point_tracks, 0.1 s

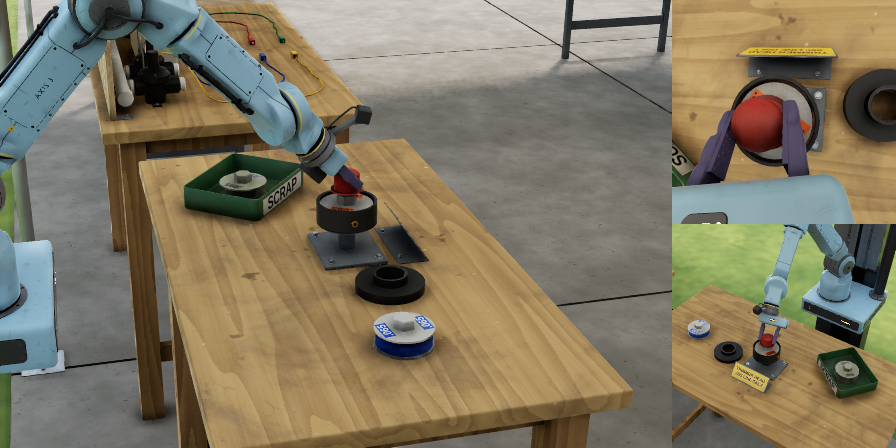R 30 -71 1868, 61 53 59, 46 36 -81, 42. Camera 837, 0 -91 -41
0: (307.6, 139.2, 1.797)
1: (344.1, 174.3, 1.893)
2: (361.8, 186.6, 1.843)

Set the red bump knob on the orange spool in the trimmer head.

0: (307.8, 145.7, 1.800)
1: (345.1, 181.4, 1.893)
2: (360.1, 192.1, 1.850)
